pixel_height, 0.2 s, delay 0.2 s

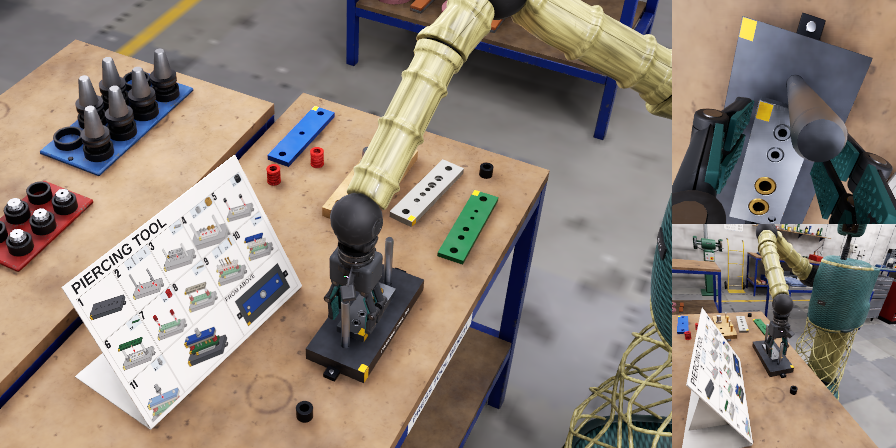R 33 1310 1162, 0 100 0, -88 0 48, 62. Base. Camera 1387, 0 68 73, 100 0 0

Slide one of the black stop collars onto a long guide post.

R342312130500500500500 B500500500
